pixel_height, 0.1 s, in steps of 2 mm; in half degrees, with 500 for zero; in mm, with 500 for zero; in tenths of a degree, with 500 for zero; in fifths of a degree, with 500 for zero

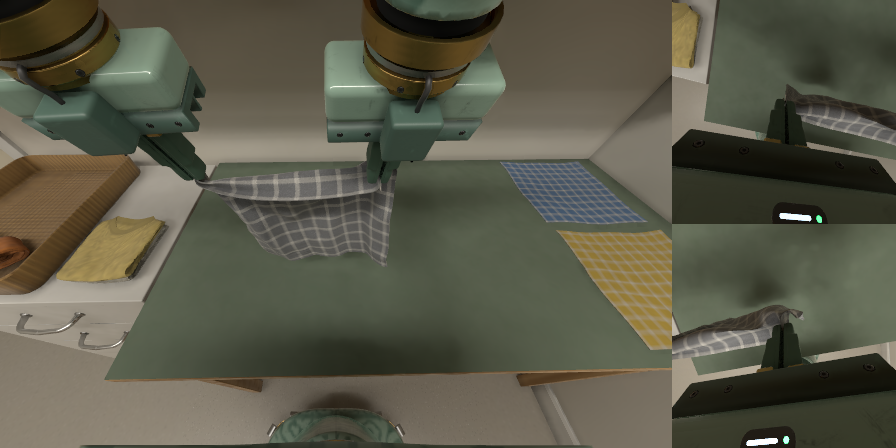R 48 156 209, 0 94 33, 100 -1 2, 2. L -163 152 209, 1 94 33, 100 -3 6, 2. Base. Head 0 50. Camera 1255, 0 77 64, 100 0 0

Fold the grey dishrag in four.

R378170549500500500498 L189166552500500500499 B500500500
